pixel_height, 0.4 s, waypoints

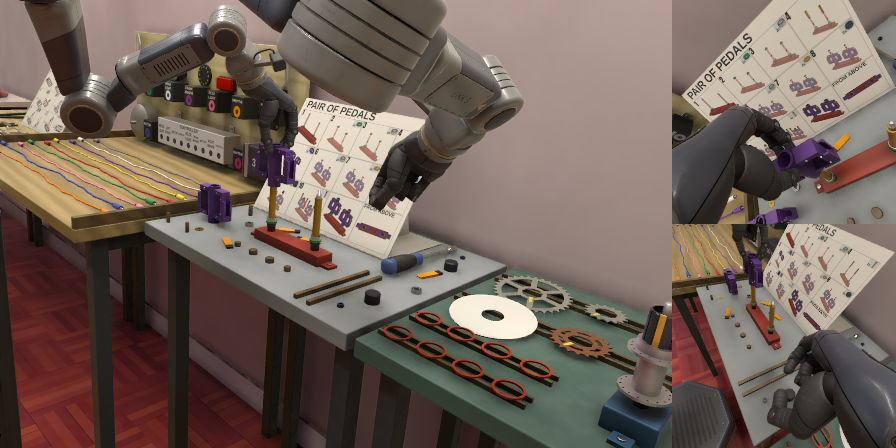R 70 212 775, -47 88 2, 4 0 100, 11, tips 18 29 106, 18 65 108, 7 43 74, -10 40 66, -21 39 60. L -100 195 1083, 0 100 3, -67 2 -74, 18, tips 16 -30 124, 25 -62 125, 7 -63 126, -10 -43 56, -22 -42 51. Base. Camera 390, 3 30 95, 100 -9 0

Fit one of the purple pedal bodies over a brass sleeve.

R370204178500500500501t500500500i499501500m500500499r500500500l500500500 L275152182500500500486t503474491i498512496m499514494r500501500l500500500 B500500500
